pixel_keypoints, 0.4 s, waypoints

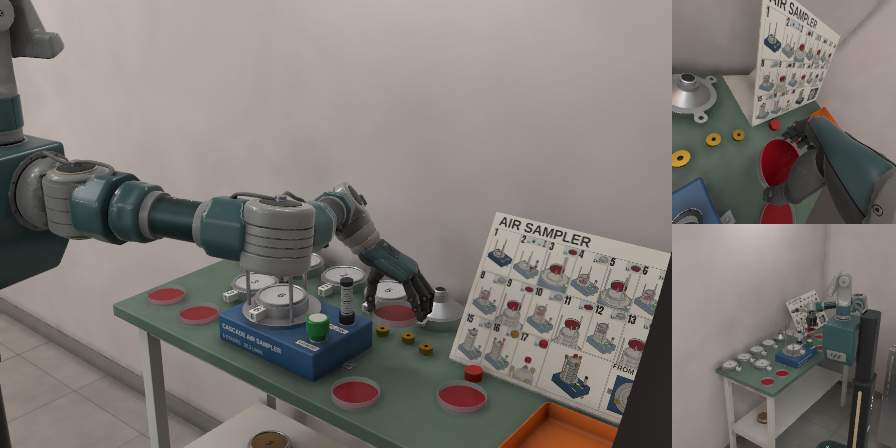R 111 153 1407, 1 93 36, 98 6 -18, 79, tips 15 1 124, 21 93 126, 4 96 125, -13 93 122, -27 91 109. Base. Camera 772, -1 -94 -35

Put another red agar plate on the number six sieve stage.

R524429497501523490546521505t500518500i500490501m501494500r500498500l500500500 B500500500
